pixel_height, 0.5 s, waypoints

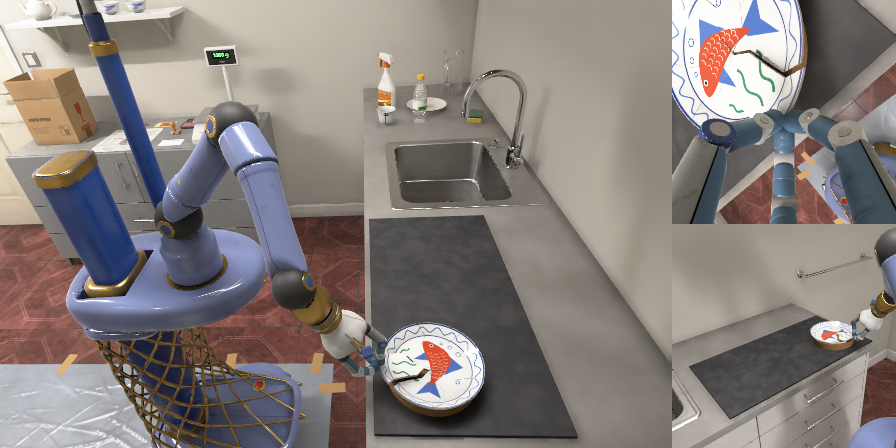R 25 694 510, 53 85 1, -84 53 -11, 0, tips 0 -8 146, 6 4 146, -7 4 145. Base. Camera 767, -4 57 82, 100 7 0

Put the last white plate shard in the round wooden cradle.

R377362069489496493500t500506497i494496497m505496497
